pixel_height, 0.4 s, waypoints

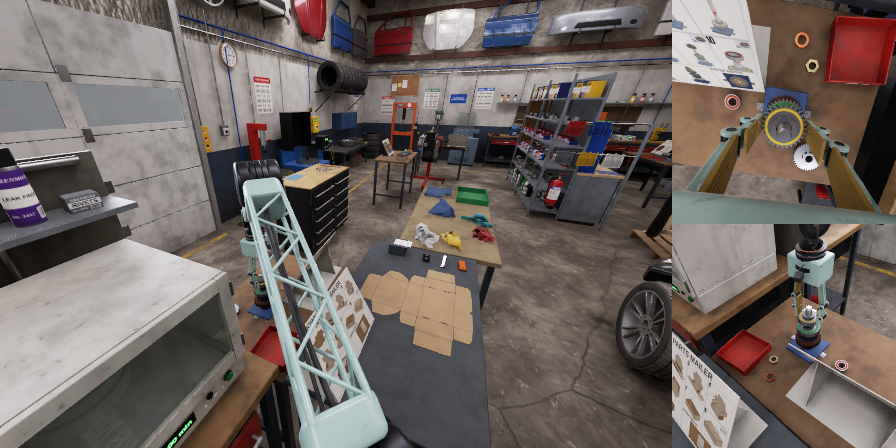R -371 799 1032, 0 100 0, -39 0 -92, 81. Camera 989, 0 43 90, 100 0 0

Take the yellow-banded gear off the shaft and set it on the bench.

R258265268500499500487
